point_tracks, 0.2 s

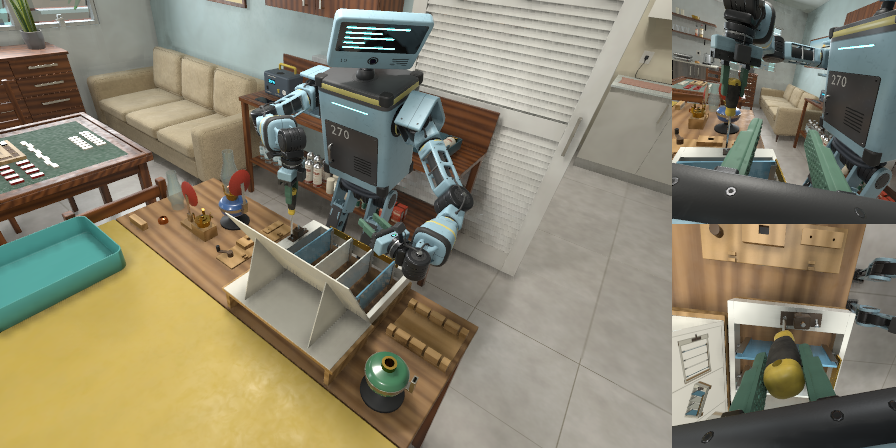R -150 -90 1251, -8 80 59, 33 -54 77, 32. L 102 -11 1142, -57 -58 58, 81 -28 51, 46. Base. Camera 942, 7 -80 -59
0: (290.8, 164.4, 1.180)
1: (287.2, 200.1, 1.231)
2: (293.8, 192.5, 1.271)
10: (393.9, 243.5, 1.072)
11: (376.3, 216.5, 1.159)
12: (359.8, 222.5, 1.125)
base: (0.000, 0.000, 0.000)

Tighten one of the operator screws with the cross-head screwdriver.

0: (291.1, 164.5, 1.180)
1: (291.0, 198.0, 1.243)
2: (290.8, 194.8, 1.259)
10: (393.9, 243.6, 1.072)
11: (376.4, 216.6, 1.159)
12: (359.8, 222.7, 1.125)
